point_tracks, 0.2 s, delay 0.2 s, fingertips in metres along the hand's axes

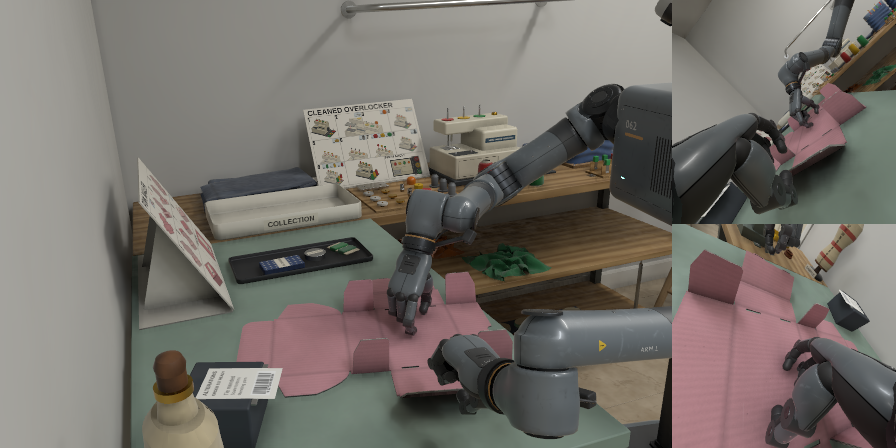R 155 190 1154, 10 90 43, -53 41 -74, 33, tips 17 13 110, 27 80 111, 6 44 75, -13 40 67. L 171 233 863, -23 63 74, 27 77 -57, 13, tips 17 -26 108, 26 -67 109, 6 -44 75, -13 -40 67. Base. Camera 581, -5 -94 -33
0: (412.1, 267.8, 1.102)
1: (420.7, 314.1, 1.173)
2: (408.9, 328.7, 1.134)
3 thumb: (0.017, 0.013, 0.110)
4 index: (0.027, 0.080, 0.111)
5 middle: (0.006, 0.044, 0.075)
6 ring: (-0.013, 0.040, 0.067)
10: (487.5, 344.0, 0.774)
11: (457.3, 394.3, 0.853)
12: (448.5, 373.1, 0.872)
13 thumb: (0.017, -0.026, 0.108)
14 index: (0.026, -0.067, 0.109)
15 middle: (0.006, -0.044, 0.075)
16 ring: (-0.013, -0.040, 0.067)
base: (0.000, 0.000, 0.000)

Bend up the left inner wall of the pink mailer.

0: (412.0, 272.1, 1.103)
1: (421.4, 316.7, 1.177)
2: (408.8, 332.9, 1.136)
4 index: (0.028, 0.088, 0.113)
10: (485.9, 346.7, 0.773)
11: (456.0, 396.8, 0.852)
12: (447.3, 375.7, 0.871)
13 thumb: (0.018, -0.026, 0.108)
16 ring: (-0.013, -0.040, 0.066)
